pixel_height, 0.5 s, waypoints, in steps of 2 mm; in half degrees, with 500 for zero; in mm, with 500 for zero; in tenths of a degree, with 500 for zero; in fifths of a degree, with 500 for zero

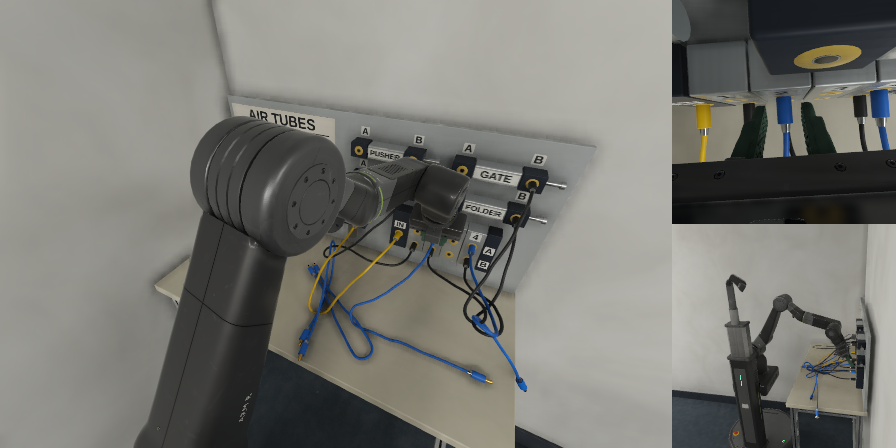R 243 463 549, 22 87 44, 90 0 -44, 32. Base. Head -63 37. Camera 1417, 0 60 80, 100 0 0

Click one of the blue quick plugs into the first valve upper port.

R420226518499520501500 E501500
